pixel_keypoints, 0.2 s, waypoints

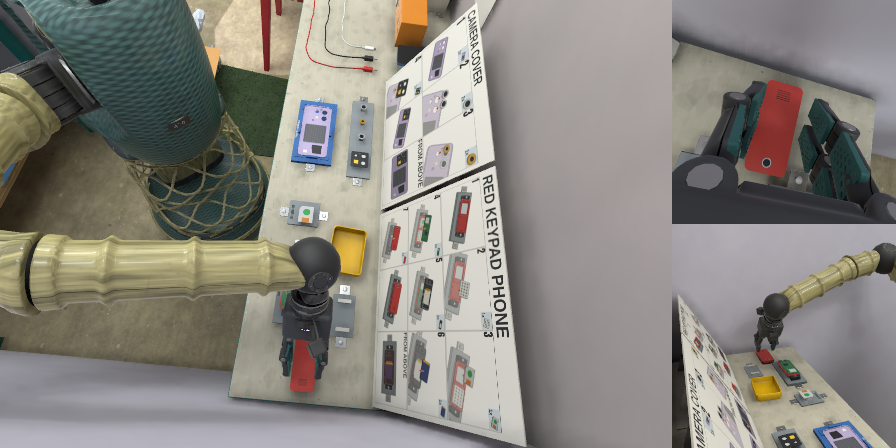R -61 259 622, -11 85 51, -99 -11 -3, 46. Camera 738, 8 -37 -93

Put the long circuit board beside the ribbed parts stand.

R468604493482676494445671494
